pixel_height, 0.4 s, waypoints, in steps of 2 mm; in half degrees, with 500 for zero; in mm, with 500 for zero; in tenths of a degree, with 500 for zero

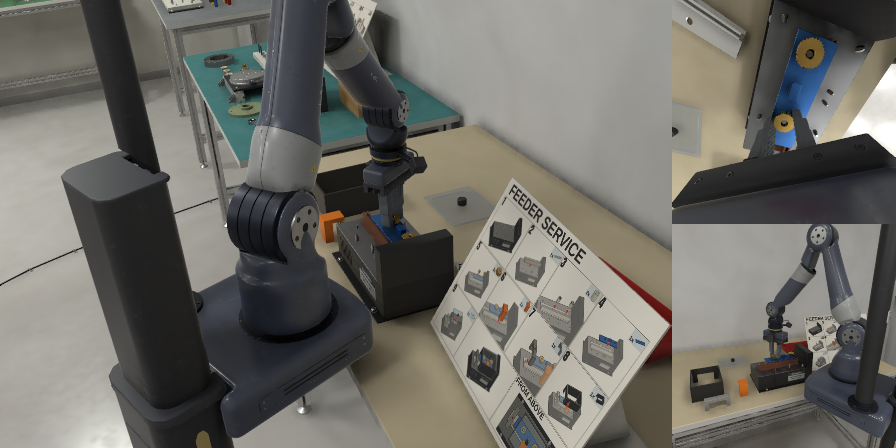R 49 659 1218, 0 100 0, -60 0 -80, 27. Base. Camera 1629, -5 48 88, 100 10 0

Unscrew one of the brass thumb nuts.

R391215485500392500473 B500500500
